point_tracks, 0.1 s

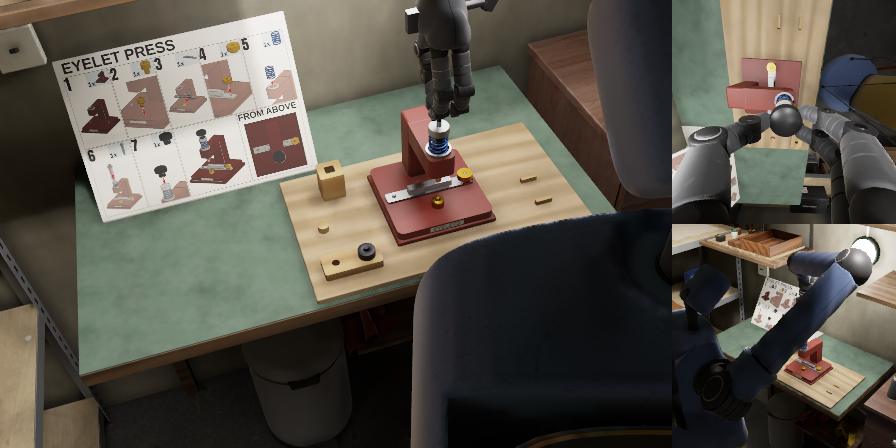R 156 -193 1087, 8 69 72, 25 68 -69, 32, tips 0 -28 176, 15 28 178, -15 26 178. Base. Camera 932, -9 -69 -72
0: (439.3, 25.0, 1.001)
1: (431.8, 86.0, 1.105)
2: (443.8, 105.2, 1.070)
3: (0.000, -0.028, 0.176)
4: (0.015, 0.028, 0.178)
5: (-0.015, 0.026, 0.178)
base: (0.000, 0.000, 0.000)

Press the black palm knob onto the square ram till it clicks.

0: (438.9, 26.9, 1.005)
1: (433.0, 90.2, 1.104)
2: (441.6, 103.9, 1.078)
3: (0.000, -0.001, 0.165)
4: (0.015, 0.006, 0.171)
5: (-0.015, 0.005, 0.171)
